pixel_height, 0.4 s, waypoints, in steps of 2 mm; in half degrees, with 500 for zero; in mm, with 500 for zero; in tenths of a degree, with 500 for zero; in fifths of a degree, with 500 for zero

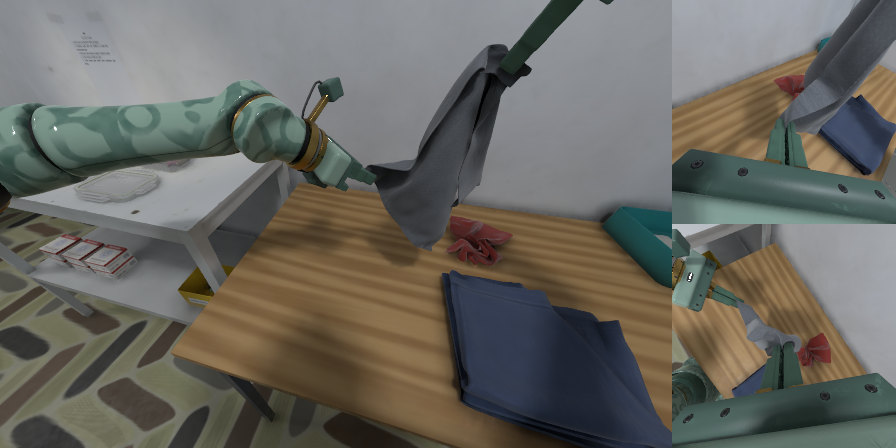R 211 19 326, -16 86 49, 59 -31 74, 3. L 57 198 372, 74 55 39, 44 5 -90, 2. Base. Head 0 40. Camera 1263, 0 64 77, 100 0 0

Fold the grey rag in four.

R510092606488483496501 L345181535493513522498 B500500500 E499500
